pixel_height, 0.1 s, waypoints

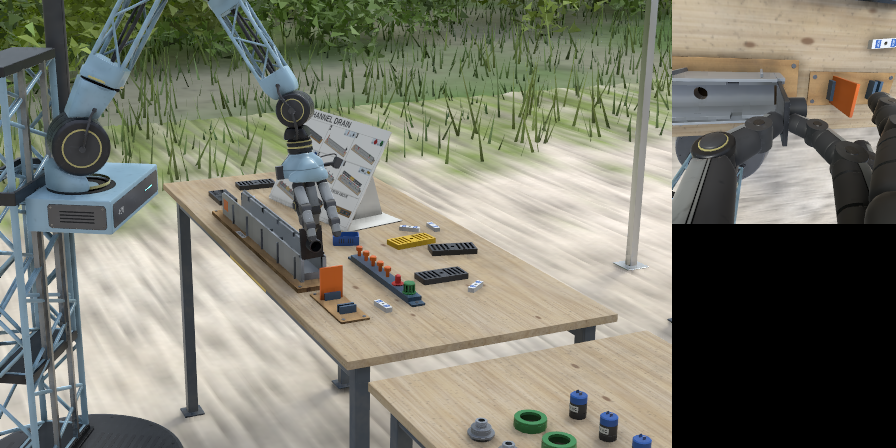R -65 777 2490, 11 99 -12, 37 -15 -92, 0, tips 0 -11 175, 30 95 176, 0 12 177, -30 94 176. Base. Camera 925, 0 30 96, 100 0 0

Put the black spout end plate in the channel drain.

R309227143499500502501t500521489i500500500m500467482r500500501 B500500501
